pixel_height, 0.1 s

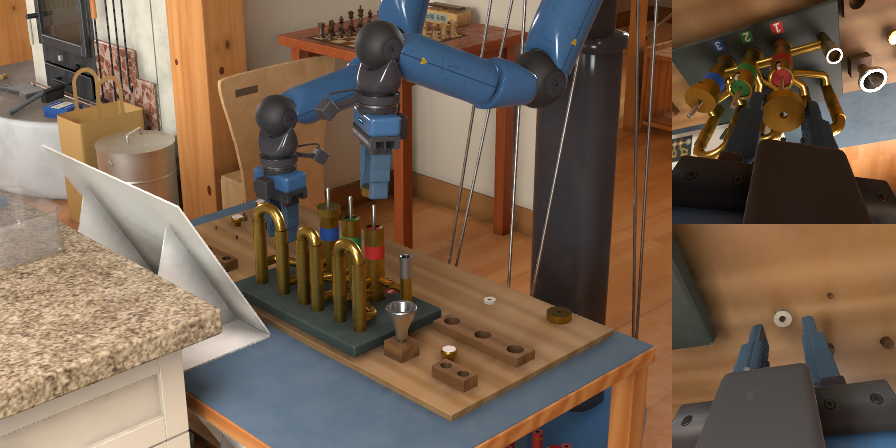R -122 773 1906, 0 100 0, -69 0 73, 35. L 42 597 1654, -6 100 -3, 26 -2 -97, 39. Base. Camera 829, -1 37 93, 100 3 0

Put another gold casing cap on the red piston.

R282231055500500500500 L372192219504501494490 B500500500
